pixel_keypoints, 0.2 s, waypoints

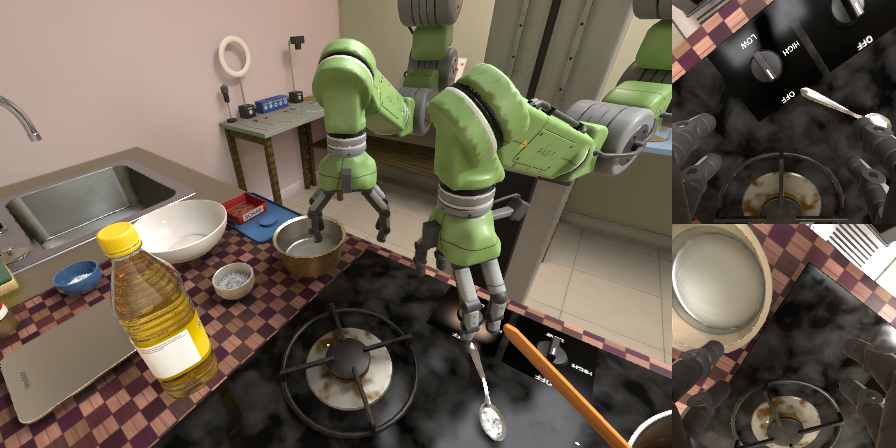R 24 10 565, 5 83 56, 100 -1 -7, 95, tips 19 -55 147, 18 55 147, -18 56 147, -18 -55 147. L 168 100 449, 12 82 56, 25 52 -82, 110, tips 18 63 147, 18 -63 147, -18 -62 147, -18 62 147. Base. Camera 444, -5 -83 -56

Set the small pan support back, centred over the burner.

R510417499479509500545508499t500500500i500500500m500500500r500500500 L629497499651654495598555503t500501500i500500500m500499500r500501500 B500500500
